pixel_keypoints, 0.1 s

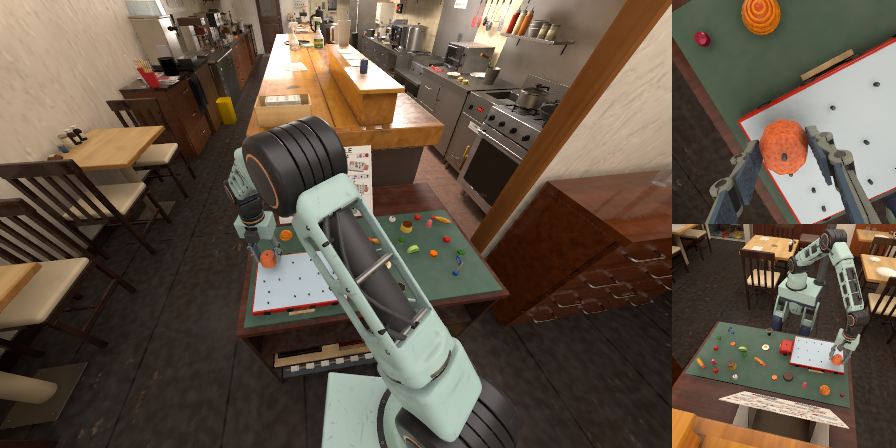R -229 109 754, 1 70 71, 100 4 -5, 56. Base. Camera 707, 0 -70 -71

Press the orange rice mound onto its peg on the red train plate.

R423511501422546501441548502 B500500500
